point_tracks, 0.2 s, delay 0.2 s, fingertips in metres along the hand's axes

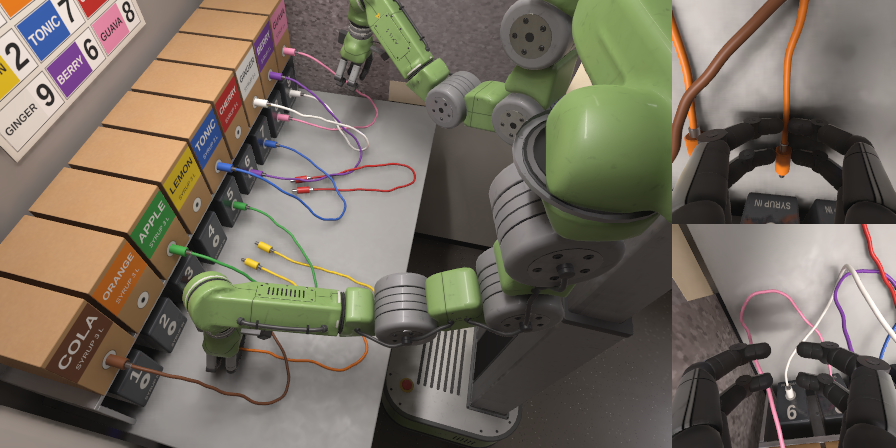R 44 -385 1130, -9 50 86, -45 75 -48, 24, tips 18 -20 131, 18 20 131, -18 20 131, -18 -20 131. L -220 260 875, -9 55 83, -12 82 -55, 3, tips 19 10 131, 18 -8 131, -18 -16 130, -18 16 130. Base. Camera 1721, -4 -56 -83
0: (357.6, 42.0, 1.027)
1: (354.9, 76.0, 1.141)
2: (347.8, 85.6, 1.119)
3 thumb: (0.018, -0.020, 0.131)
4 index: (0.018, 0.020, 0.131)
5 middle: (-0.018, 0.020, 0.131)
6 ring: (-0.018, -0.020, 0.131)
10: (222.4, 327.7, 0.776)
11: (228.7, 352.5, 0.869)
12: (231.4, 341.8, 0.882)
13 thumb: (0.019, 0.010, 0.131)
14 index: (0.018, -0.008, 0.131)
15 middle: (-0.018, -0.016, 0.130)
16 ring: (-0.018, 0.016, 0.130)
base: (0.000, 0.000, 0.000)

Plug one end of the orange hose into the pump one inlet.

0: (357.4, 42.1, 1.027)
1: (354.8, 76.0, 1.141)
2: (347.6, 85.6, 1.119)
6 ring: (-0.018, -0.020, 0.130)
10: (222.6, 328.1, 0.776)
11: (229.0, 352.2, 0.871)
12: (231.4, 342.8, 0.882)
13 thumb: (0.019, -0.007, 0.118)
14 index: (0.018, 0.018, 0.110)
15 middle: (-0.018, 0.009, 0.113)
16 ring: (-0.018, -0.011, 0.112)
